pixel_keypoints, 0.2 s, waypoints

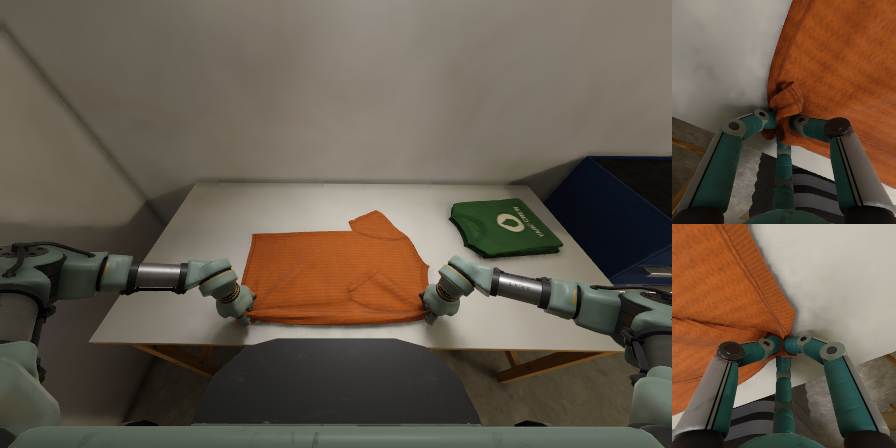R 293 277 712, 1 66 75, 50 64 -57, 4, tips 0 -11 145, 8 3 143, -10 5 144. L -280 281 709, 0 67 75, 49 -65 58, 6, tips 0 11 144, 9 -5 143, -10 -6 144. Base. Head 0 48. Camera 1537, 0 -67 -74

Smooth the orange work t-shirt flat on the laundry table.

R605606500588624504596638496t500518489i479489484m523488483 L397610505411631501408638508t500488494i484509490m517510489 B500500500 E500500
